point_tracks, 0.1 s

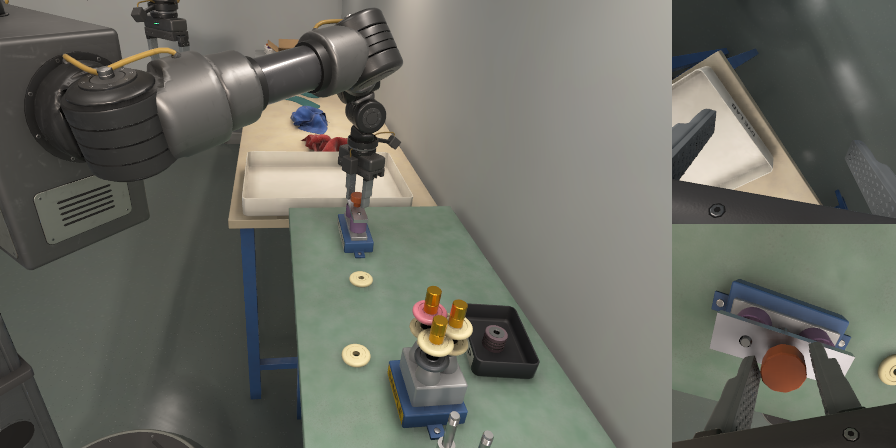R 52 -62 1097, -6 86 51, 63 42 -65, 43. L -427 -404 1178, -6 86 51, -81 -34 48, 110. Base. Camera 619, 6 -86 -51
0: (361.0, 150.3, 1.036)
1: (348.3, 192.2, 1.117)
2: (365.6, 202.3, 1.077)
10: (163.5, 16.0, 1.117)
11: (154.2, 62.3, 1.209)
12: (186.3, 71.1, 1.147)
base: (0.000, 0.000, 0.000)

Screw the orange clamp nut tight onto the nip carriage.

0: (360.7, 150.3, 1.036)
1: (344.3, 194.6, 1.105)
2: (369.0, 199.8, 1.089)
10: (163.2, 15.9, 1.117)
11: (154.0, 62.3, 1.209)
12: (186.2, 71.0, 1.147)
